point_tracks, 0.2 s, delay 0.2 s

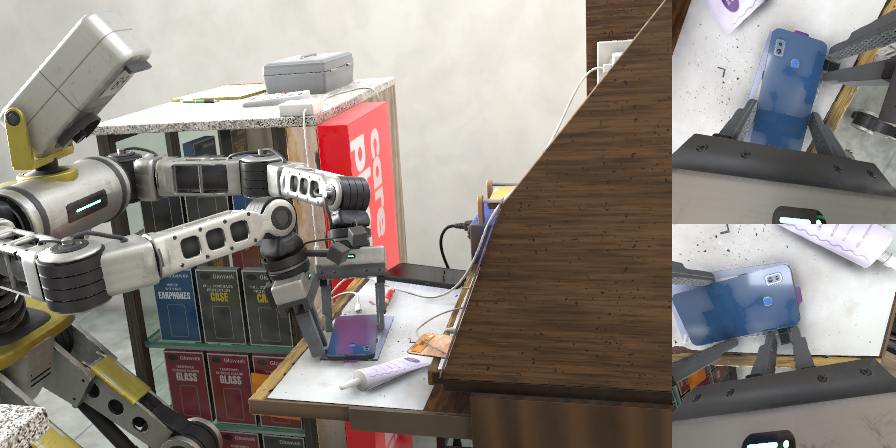R -28 182 1255, 33 92 22, -10 27 -96, 21. L 30 160 1324, 5 99 -12, -99 6 10, 72. Camera 523, -9 -96 -26
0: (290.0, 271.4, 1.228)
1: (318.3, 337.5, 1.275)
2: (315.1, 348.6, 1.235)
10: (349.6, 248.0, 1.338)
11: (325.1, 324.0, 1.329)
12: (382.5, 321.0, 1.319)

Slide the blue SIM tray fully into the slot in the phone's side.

0: (288.1, 272.1, 1.228)
1: (315.9, 337.7, 1.277)
2: (312.4, 349.8, 1.235)
10: (349.6, 248.0, 1.338)
11: (326.6, 323.9, 1.328)
12: (380.9, 321.1, 1.320)
